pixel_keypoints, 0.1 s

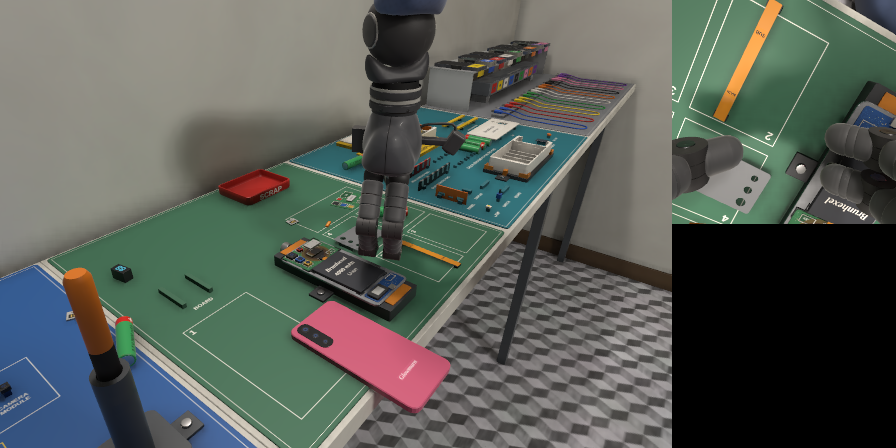R 70 18 601, 0 87 49, -25 47 -84, 54, tips 0 -40 165, 15 37 165, -15 37 165. Base. Camera 349, 1 -87 -49

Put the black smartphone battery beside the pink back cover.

R530411444538520444515557456t500499500i500500499m500500499 B500500500
